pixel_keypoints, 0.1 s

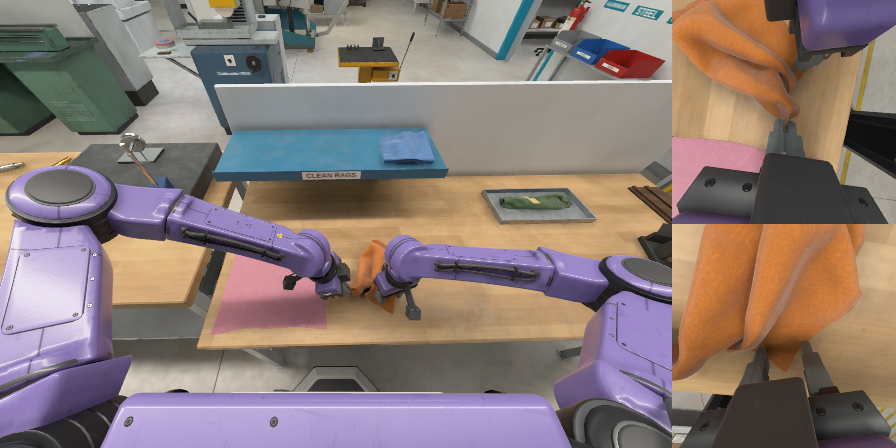R 146 197 617, 0 62 79, 94 -26 21, 44. L 20 173 591, 37 56 74, 3 79 -62, 4. Base. Head 0 52. Camera 636, 0 -62 -79

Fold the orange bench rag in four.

R560576514540610512561598512 L488569500507605496506588504 B500500500
